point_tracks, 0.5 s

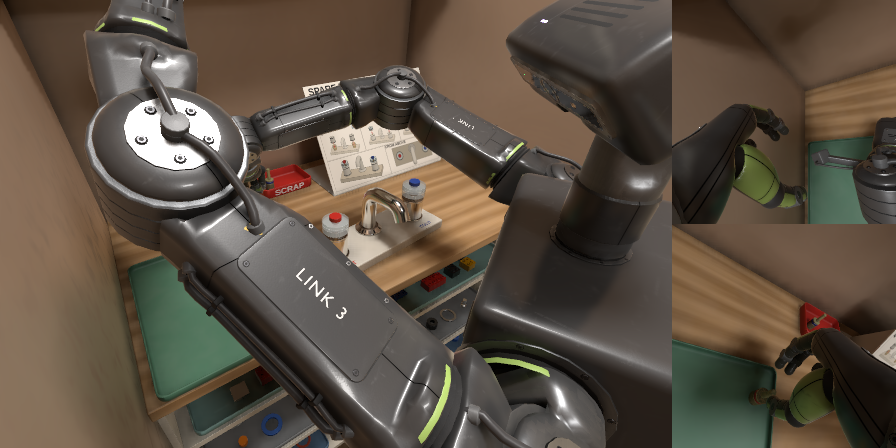R -198 -30 768, 2 82 58, -26 -55 79, 35, tips 15 22 124, 24 72 126, 6 72 125, -10 40 66, -22 39 60. L -260 -175 514, 2 83 56, 86 27 -43, 68, tips 15 -5 125, 24 -89 125, 6 -89 125, -10 -40 66, -22 -39 59. Base. Camera 505, -1 -82 -57
0: (233.5, 157.9, 0.699)
1: (244.3, 215.8, 0.747)
2: (242.8, 202.6, 0.790)
3: (0.015, 0.022, 0.124)
4: (0.024, 0.072, 0.126)
5: (0.006, 0.072, 0.125)
6: (-0.010, 0.040, 0.066)
7: (-0.022, 0.039, 0.060)
10: (126.1, 4.9, 0.446)
11: (175.6, 105.9, 0.495)
12: (136.5, 98.5, 0.533)
13: (0.015, -0.005, 0.125)
14: (0.024, -0.089, 0.125)
15: (0.006, -0.089, 0.125)
16: (-0.010, -0.040, 0.066)
17: (-0.022, -0.039, 0.059)
base: (0.000, 0.000, 0.000)

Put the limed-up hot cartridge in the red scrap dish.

0: (233.4, 159.9, 0.699)
1: (244.4, 217.6, 0.747)
2: (243.0, 204.3, 0.790)
5: (0.006, 0.071, 0.125)
10: (126.4, 5.2, 0.447)
11: (175.8, 106.1, 0.495)
12: (136.6, 98.6, 0.533)
14: (0.023, -0.089, 0.125)
16: (-0.010, -0.040, 0.065)
17: (-0.021, -0.039, 0.059)
